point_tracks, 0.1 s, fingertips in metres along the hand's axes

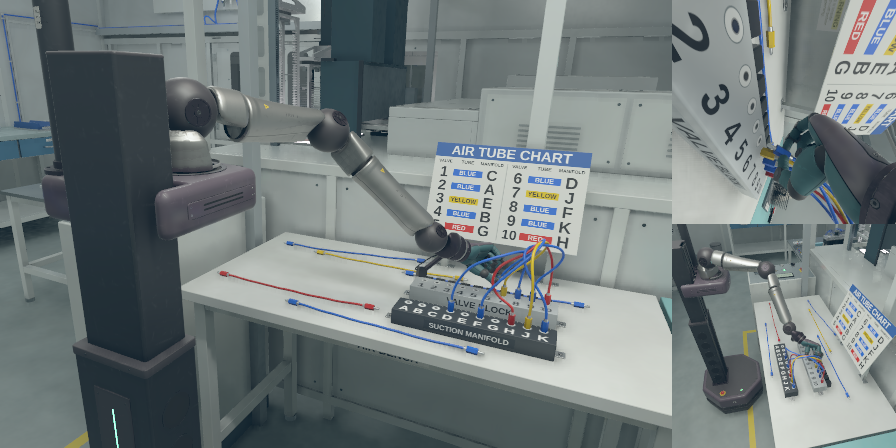R 422 147 1199, 74 65 -18, 43 -25 87, 0, tips 18 36 105, 18 57 107, 7 45 63, -10 43 56, -22 42 51. Base. Camera 554, 2 -96 -29
0: (463.9, 249.8, 1.220)
1: (500.8, 282.3, 1.190)
2: (501.8, 279.4, 1.208)
3 thumb: (0.018, 0.036, 0.105)
4 index: (0.018, 0.057, 0.107)
5 middle: (0.007, 0.045, 0.063)
6 ring: (-0.010, 0.043, 0.056)
7 little: (-0.022, 0.042, 0.051)
base: (0.000, 0.000, 0.000)

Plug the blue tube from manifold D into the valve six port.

0: (463.6, 249.9, 1.221)
1: (500.7, 282.3, 1.191)
2: (501.7, 279.4, 1.209)
3 thumb: (0.021, 0.056, 0.092)
4 index: (0.024, 0.035, 0.091)
6 ring: (-0.010, 0.042, 0.056)
7 little: (-0.021, 0.041, 0.051)
